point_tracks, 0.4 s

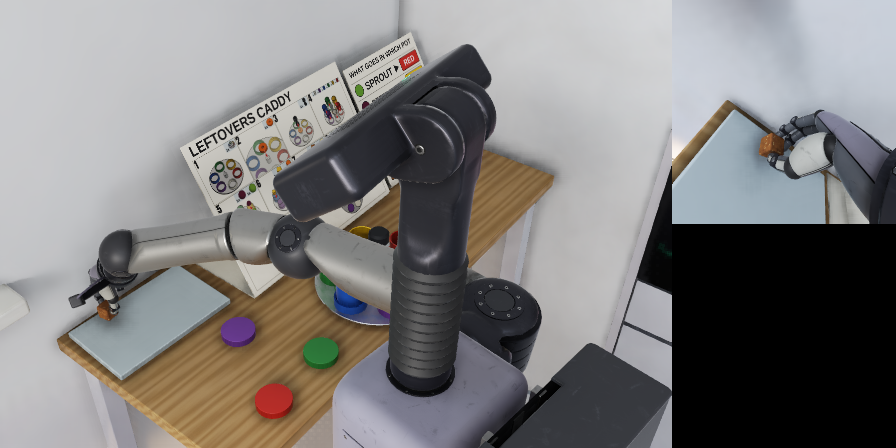R -386 140 1299, 0 79 61, -60 -49 64, 15, tips 13 28 103, 21 59 105, 4 51 103, -8 34 53. Base. Camera 950, 0 -79 -61
0: (95.8, 250.9, 1.225)
1: (113.8, 310.3, 1.288)
2: (105.6, 299.0, 1.310)
3: (0.013, 0.028, 0.103)
4: (0.021, 0.059, 0.105)
5: (0.004, 0.051, 0.103)
6: (-0.008, 0.034, 0.053)
base: (0.000, 0.000, 0.000)

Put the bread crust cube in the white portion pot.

0: (103.3, 204.5, 1.171)
1: (118.8, 266.9, 1.237)
2: (115.6, 259.9, 1.251)
3: (0.015, 0.051, 0.093)
4: (0.018, 0.041, 0.099)
5: (0.004, 0.043, 0.100)
6: (-0.008, 0.034, 0.050)
